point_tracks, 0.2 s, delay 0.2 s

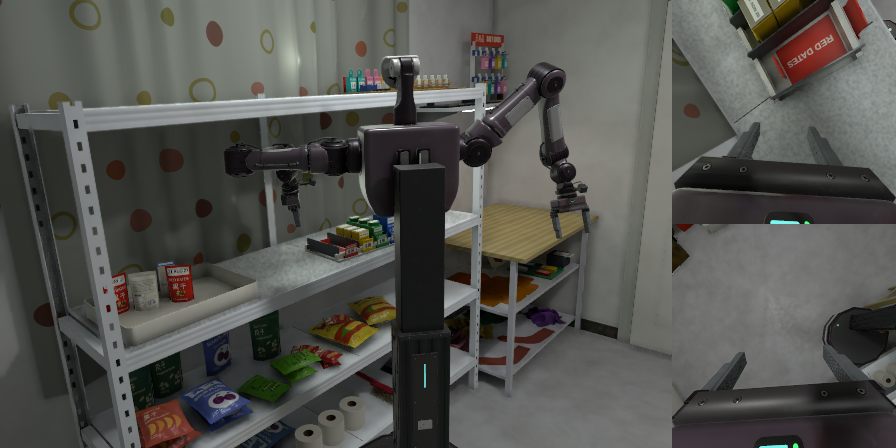R 820 29 1726, 17 99 -2, -95 15 -26, 110. L -153 -18 1980, 15 86 49, 11 48 -87, 67. Base. Camera 633, -5 -97 -26
0: (566.3, 197.1, 1.729)
1: (587.9, 228.3, 1.743)
2: (556.8, 234.3, 1.709)
10: (290.7, 191.5, 1.921)
11: (297.0, 223.7, 1.943)
12: (296.0, 213.3, 2.018)
base: (0.000, 0.000, 0.000)

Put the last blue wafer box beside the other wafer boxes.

0: (566.3, 197.1, 1.728)
1: (587.9, 228.3, 1.743)
2: (556.7, 234.3, 1.709)
10: (272.3, 195.4, 1.865)
11: (280.6, 228.0, 1.891)
12: (273.8, 218.2, 1.961)
